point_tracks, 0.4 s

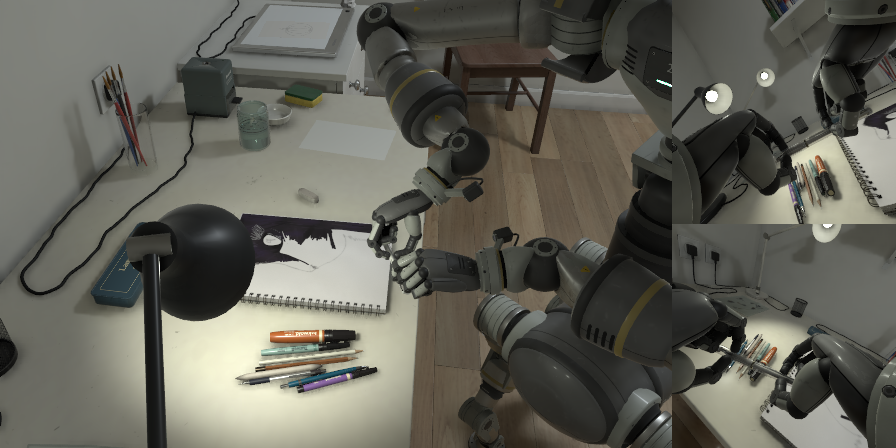R 82 56 919, -12 96 25, -98 -8 -16, 0, tips 15 28 90, 17 45 91, 6 38 53, -9 36 47, -18 35 43. L 92 90 862, -66 50 56, 75 44 49, 0, tips 14 -29 90, 16 -46 92, 5 -38 53, -9 -36 47, -18 -35 42. Camera 725, 0 -79 -61
0: (399.3, 183.0, 0.890)
1: (394.6, 259.4, 0.921)
2: (381.8, 258.5, 0.918)
3: (0.015, 0.028, 0.090)
4: (0.017, 0.045, 0.091)
5: (0.006, 0.038, 0.053)
6: (-0.009, 0.036, 0.047)
7: (-0.018, 0.035, 0.043)
10: (463.3, 245.5, 0.794)
11: (403.6, 287.5, 0.867)
12: (393.8, 282.1, 0.857)
13: (0.014, -0.029, 0.090)
14: (0.016, -0.046, 0.092)
15: (0.005, -0.038, 0.053)
16: (-0.009, -0.036, 0.047)
17: (-0.018, -0.035, 0.042)

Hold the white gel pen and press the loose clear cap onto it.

0: (401.4, 185.6, 0.883)
1: (396.8, 262.5, 0.914)
2: (383.9, 261.7, 0.910)
3: (0.019, 0.047, 0.079)
4: (0.019, 0.030, 0.081)
5: (0.006, 0.037, 0.053)
6: (-0.009, 0.035, 0.047)
10: (461.6, 241.4, 0.802)
11: (402.4, 283.0, 0.875)
12: (392.8, 277.6, 0.865)
13: (0.018, -0.046, 0.080)
14: (0.020, -0.029, 0.079)
15: (0.005, -0.037, 0.053)
